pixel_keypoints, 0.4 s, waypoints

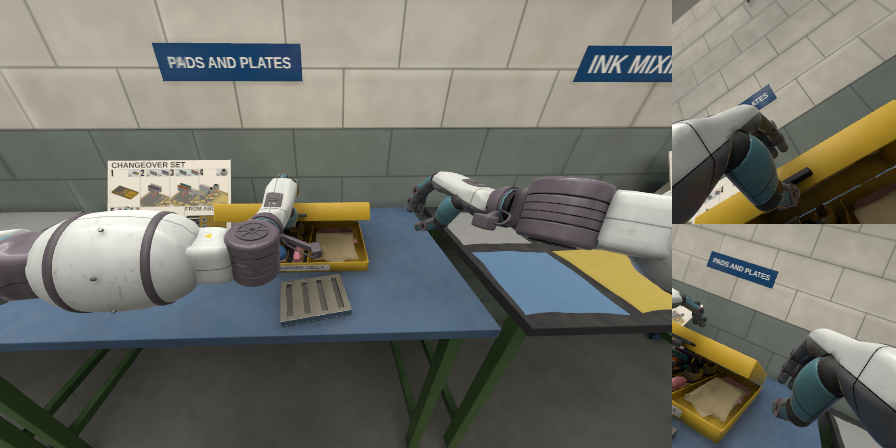R 192 -20 528, -33 45 83, -12 -89 43, 25, tips 21 35 153, 30 81 154, 6 81 155. L -117 -47 601, -2 10 99, 1 100 -10, 55, tips 21 -21 153, 30 -97 155, 6 -97 155. Base. Camera 1300, 0 -88 -48

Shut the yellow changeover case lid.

R621441501583501498577471503t500500500i500501501m500500500 L447483510456513507456476508t501500500i500500500m500500500 B500500500
